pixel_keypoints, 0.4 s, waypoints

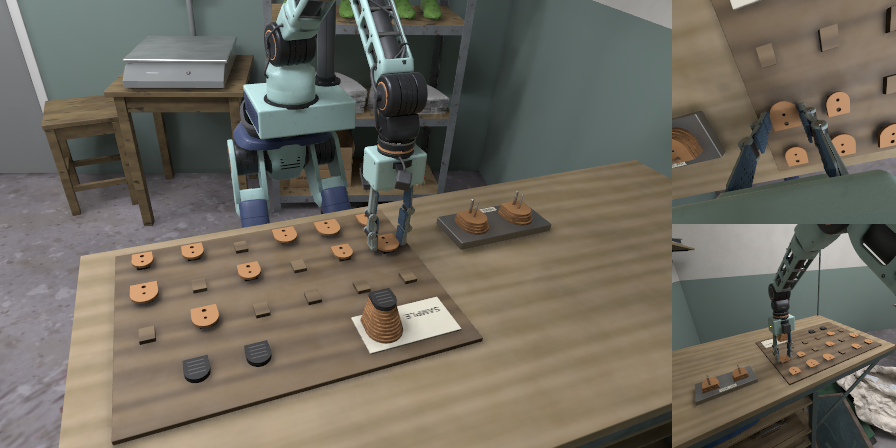R 99 23 944, -2 83 56, -94 17 -29, 48. Base. Camera 1407, 2 -83 -56

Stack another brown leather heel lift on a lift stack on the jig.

R571387472579470473550477474
